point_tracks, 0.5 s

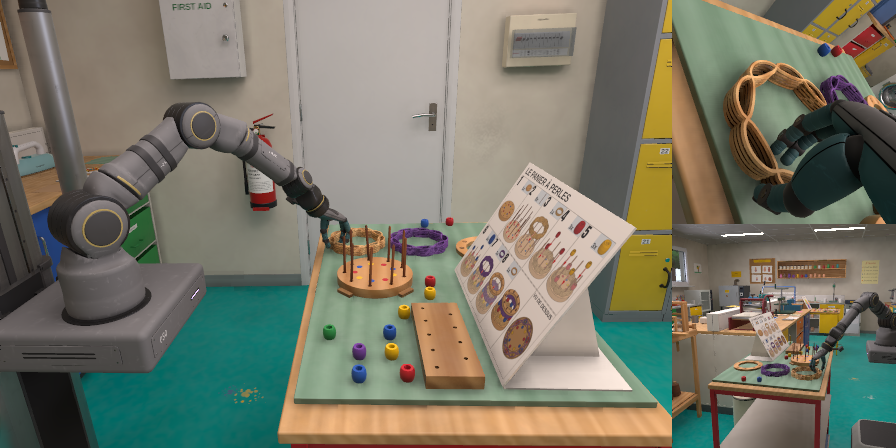R -3 52 1243, 3 94 33, 89 -18 42, 28, tips 13 19 104, 20 60 106, 5 60 105. Base. Camera 495, -3 -94 -33
0: (332.6, 199.9, 1.203)
1: (326.2, 243.5, 1.233)
2: (341.8, 240.0, 1.253)
3: (0.013, 0.019, 0.104)
4: (0.020, 0.060, 0.106)
5: (0.005, 0.060, 0.105)
base: (0.000, 0.000, 0.000)

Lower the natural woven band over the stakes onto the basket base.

0: (332.6, 201.1, 1.204)
1: (327.6, 244.4, 1.236)
2: (340.5, 241.5, 1.253)
3: (0.013, 0.024, 0.104)
4: (0.020, 0.054, 0.106)
5: (0.005, 0.056, 0.105)
